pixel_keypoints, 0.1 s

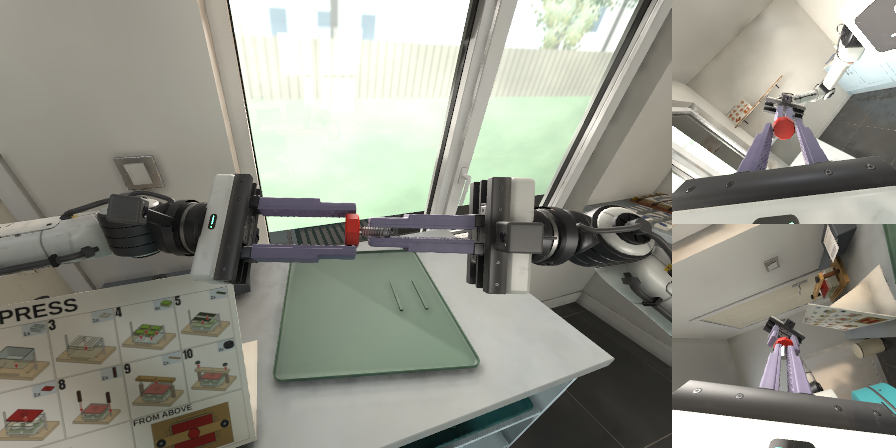R 52 9 283, -100 -2 3, -2 100 3, 10. L 12 8 283, 100 2 -3, -3 94 -35, 42. Base. Camera 526, 0 -86 -51

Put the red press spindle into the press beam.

R642514500542494500541526500 L412506499509538508509481492 B500500500
